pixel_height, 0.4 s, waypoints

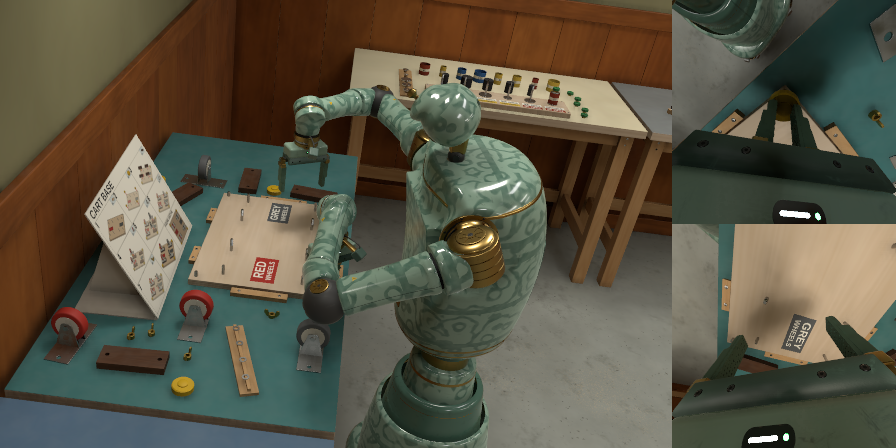R 12 917 1765, 0 100 -1, -89 0 -45, 110. L 98 1027 1460, 1 100 1, -83 1 -55, 20. Base. Camera 1073, 6 50 86, 99 -12 0

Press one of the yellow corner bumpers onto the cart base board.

R301183156 L326287032500498500480 B500500500
